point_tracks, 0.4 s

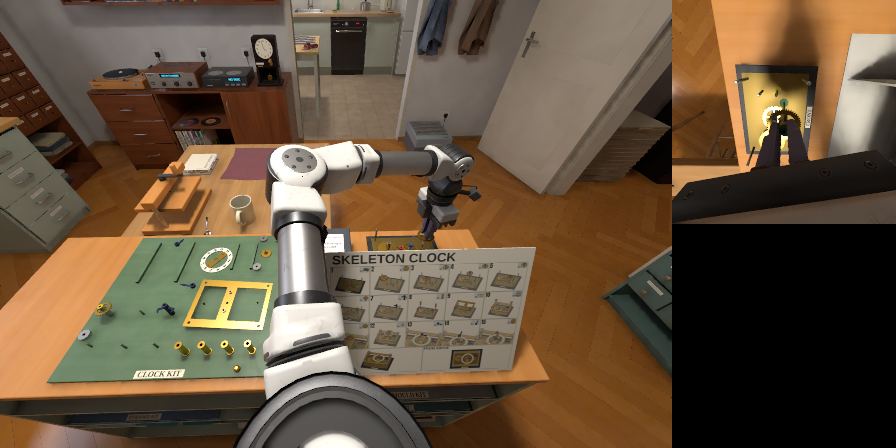R 257 23 722, 0 71 71, 27 68 -68, 11. Base. Camera 662, 0 -70 -71
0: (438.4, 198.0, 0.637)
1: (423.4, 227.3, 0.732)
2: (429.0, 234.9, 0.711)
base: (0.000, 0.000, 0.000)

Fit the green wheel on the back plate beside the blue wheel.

0: (436.0, 204.4, 0.652)
1: (422.7, 233.4, 0.744)
2: (426.2, 238.4, 0.731)
